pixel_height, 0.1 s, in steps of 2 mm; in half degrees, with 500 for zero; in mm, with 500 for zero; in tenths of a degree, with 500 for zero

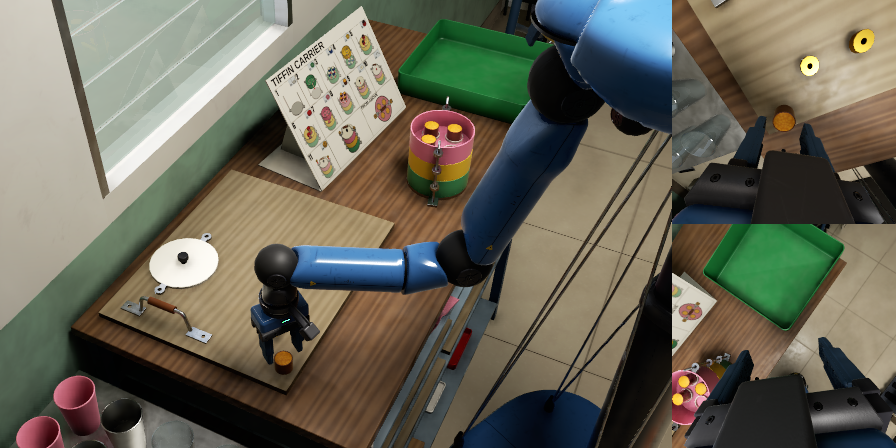R 513 974 1710, -13 91 40, 95 0 31, 94. L -97 1200 946, 0 100 0, 87 0 49, 50. Base. Camera 2122, 0 68 73, 100 0 0

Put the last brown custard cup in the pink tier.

R549034574 L281350459 B500500500
